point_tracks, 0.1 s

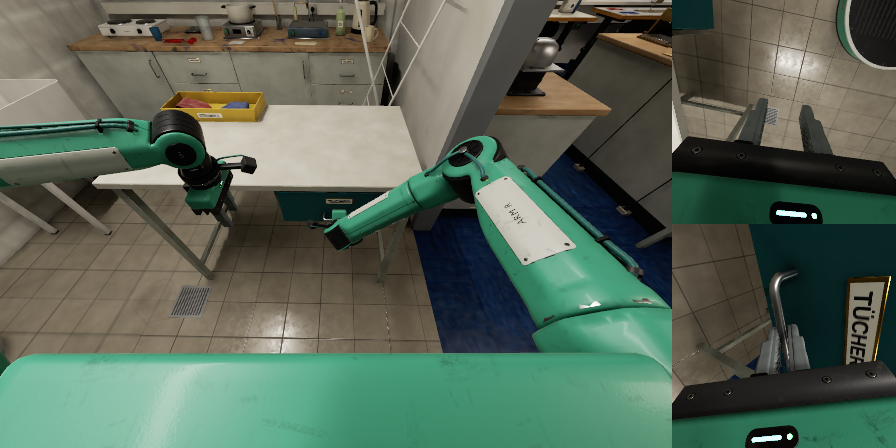R 11 -15 861, 0 -22 97, 0 -97 -22, 10. L -257 -23 540, -1 55 84, -1 84 -55, 37. Base. Head 0 52. Camera 1385, 0 -62 -79
0: (338.2, 226.6, 0.744)
1: (337.8, 222.9, 0.865)
2: (337.9, 215.3, 0.858)
10: (204.7, 177.7, 0.440)
11: (225.2, 223.4, 0.524)
12: (231.8, 204.1, 0.556)
base: (0.000, 0.000, 0.000)
head: (-0.001, 0.901)

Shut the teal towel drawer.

0: (338.2, 225.2, 0.749)
1: (337.6, 220.5, 0.869)
2: (337.7, 215.4, 0.864)
10: (204.8, 177.7, 0.440)
11: (225.3, 223.4, 0.525)
12: (231.8, 204.0, 0.557)
head: (0.000, 0.901)
